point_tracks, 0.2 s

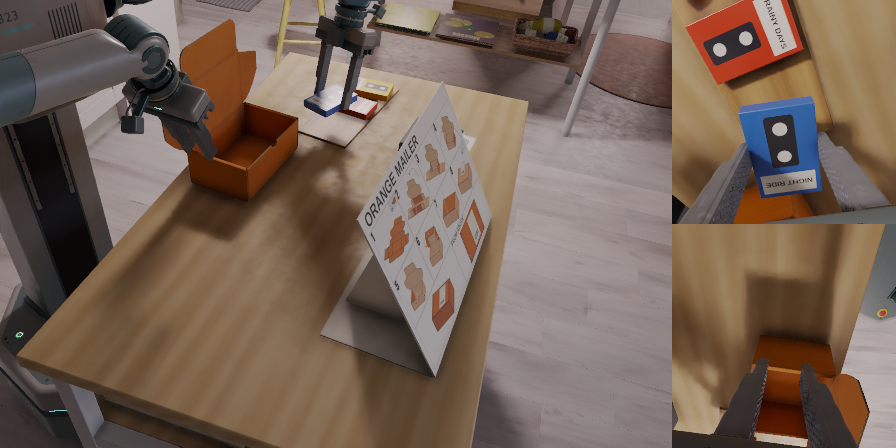R -240 -134 1036, 13 41 90, -91 -32 27, 34. L -9 -287 1338, -21 84 50, 75 47 -46, 68. Base. Camera 768, 6 -74 -67
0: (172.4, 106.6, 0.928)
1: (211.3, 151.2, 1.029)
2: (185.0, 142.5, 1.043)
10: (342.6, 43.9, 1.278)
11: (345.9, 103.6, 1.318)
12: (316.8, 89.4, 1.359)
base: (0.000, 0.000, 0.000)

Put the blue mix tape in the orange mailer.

0: (172.3, 106.5, 0.928)
1: (211.3, 151.2, 1.029)
2: (185.0, 142.5, 1.043)
10: (337.0, 39.8, 1.246)
11: (332.5, 99.4, 1.290)
12: (314.5, 85.6, 1.331)
